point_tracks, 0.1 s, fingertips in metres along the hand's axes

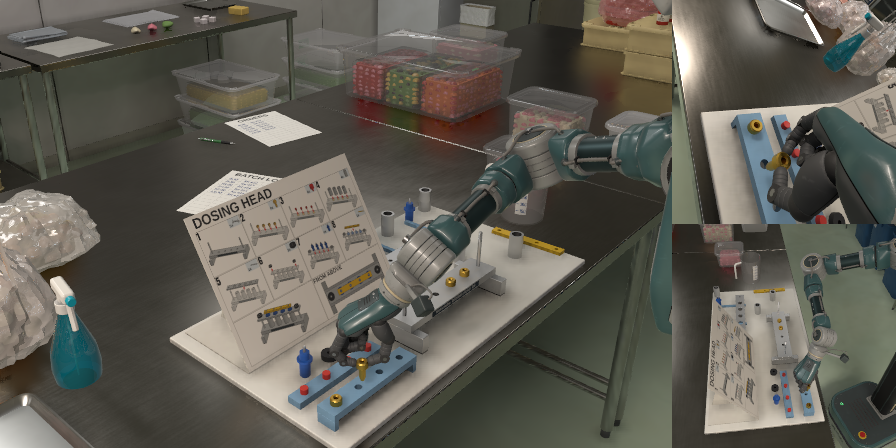R 42 237 1245, 2 89 45, -100 3 -3, 7, tips 18 31 107, 19 61 109, 6 44 67, -9 40 60, -21 40 54. Base. Camera 861, -1 -89 -45
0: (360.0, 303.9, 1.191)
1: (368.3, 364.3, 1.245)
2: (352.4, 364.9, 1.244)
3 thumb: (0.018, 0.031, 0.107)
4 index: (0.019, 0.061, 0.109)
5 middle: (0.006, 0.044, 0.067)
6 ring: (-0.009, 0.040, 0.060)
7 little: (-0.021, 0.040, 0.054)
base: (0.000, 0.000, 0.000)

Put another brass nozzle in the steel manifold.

0: (379.2, 290.0, 1.202)
1: (384.8, 350.5, 1.256)
2: (373.0, 351.0, 1.255)
3 thumb: (0.018, 0.037, 0.103)
4 index: (0.020, 0.051, 0.104)
5 middle: (0.006, 0.044, 0.064)
6 ring: (-0.009, 0.041, 0.057)
7 little: (-0.021, 0.041, 0.052)
